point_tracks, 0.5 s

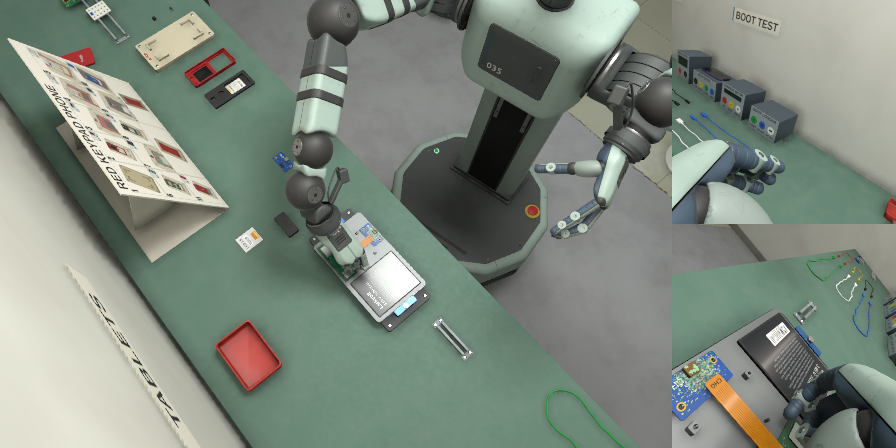R 27 63 1103, 4 35 94, 66 70 -29, 18, tips 14 18 90, 14 61 91, 5 36 62, -9 34 55. L 317 -37 827, -86 26 44, -14 -95 29, 81, tips 13 10 103, 18 -89 104, 3 -89 105, -11 -90 102. Base. Camera 1911, -2 -39 -92
0: (347.4, 234.7, 0.991)
1: (342.1, 247.7, 1.109)
2: (355.0, 261.6, 1.098)
3: (0.014, 0.018, 0.090)
4: (0.014, 0.061, 0.091)
5: (0.005, 0.036, 0.062)
6: (-0.009, 0.034, 0.055)
10: (637.6, 174.2, 0.774)
11: (540.3, 167.1, 0.841)
12: (557.3, 230.6, 0.812)
13: (0.013, 0.010, 0.103)
14: (0.018, -0.089, 0.104)
15: (0.003, -0.089, 0.105)
16: (-0.011, -0.090, 0.102)
base: (0.000, 0.000, 0.000)

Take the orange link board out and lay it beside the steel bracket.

0: (346.7, 236.5, 0.998)
1: (342.5, 251.0, 1.115)
2: (352.7, 261.8, 1.106)
3: (0.014, 0.022, 0.090)
4: (0.014, 0.055, 0.091)
10: (637.5, 174.4, 0.774)
11: (540.2, 167.3, 0.841)
12: (557.2, 230.8, 0.812)
